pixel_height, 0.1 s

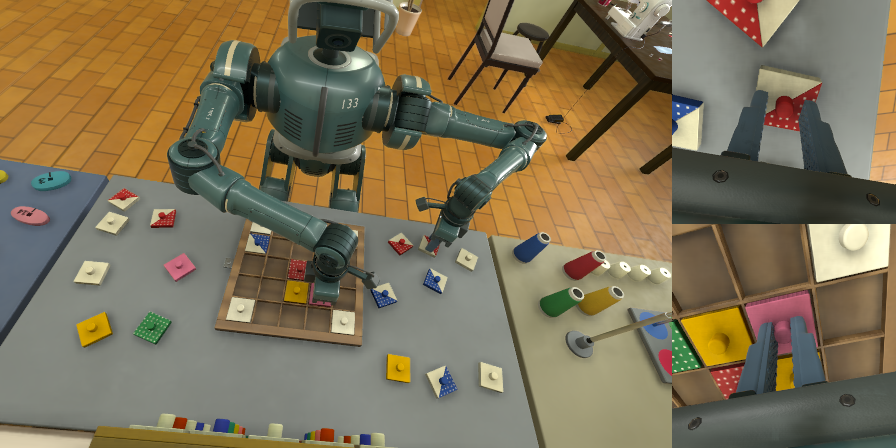R 75 669 280, 0 100 1, -7 1 -100, 13. L 372 677 445, -1 100 0, 43 0 90, 28. Base. Camera 704, 13 81 57, 99 -16 0

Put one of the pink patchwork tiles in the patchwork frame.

R321292033500500500487 L431242025
